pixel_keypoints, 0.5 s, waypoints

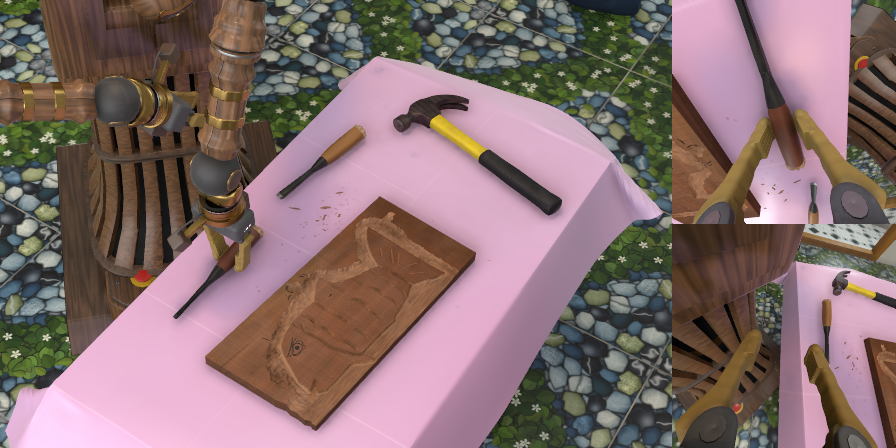R -213 -183 1805, 51 -2 86, 74 52 -43, 55. L -165 49 1765, 3 60 80, -83 -43 35, 25. Camera 1386, 2 -66 -75

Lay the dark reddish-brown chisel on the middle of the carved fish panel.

R320322500 L436456467438523467448532471
